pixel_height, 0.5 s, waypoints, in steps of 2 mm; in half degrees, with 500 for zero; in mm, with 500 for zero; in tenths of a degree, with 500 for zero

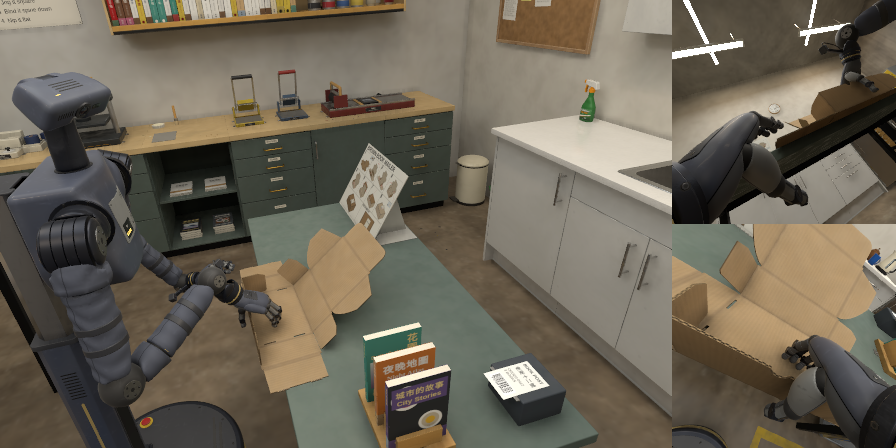R -280 845 1006, -5 99 11, 96 2 27, 76, tips 15 1 125, 21 91 126, 4 93 124, -12 86 122, -28 88 109. L -448 907 1294, 92 27 -30, -25 96 9, 96, tips 15 12 123, 21 -106 124, 4 -107 126, -13 -107 122, -28 -104 102. Base. Camera 1664, -3 47 88, 100 6 0

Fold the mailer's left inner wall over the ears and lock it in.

R258323403498500504498t500500500i500500500m501496502r500500500l500501500 L242289366500498499500t500500500i500500500m500501500r500500500l500500500 B500500500
